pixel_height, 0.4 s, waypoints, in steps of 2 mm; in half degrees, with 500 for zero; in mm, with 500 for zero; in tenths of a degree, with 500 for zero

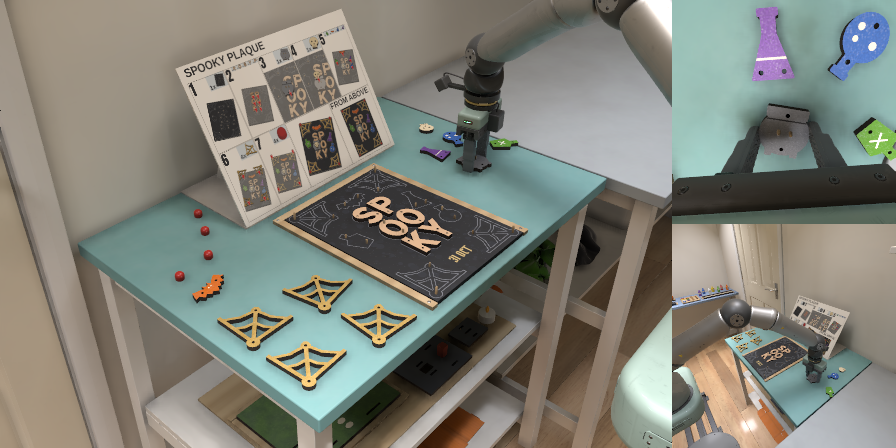R 272 723 1292, 0 100 0, 54 0 84, 54. Base. Camera 1537, -1 56 83, 100 1 0

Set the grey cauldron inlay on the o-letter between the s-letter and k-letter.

R475153412500500500494
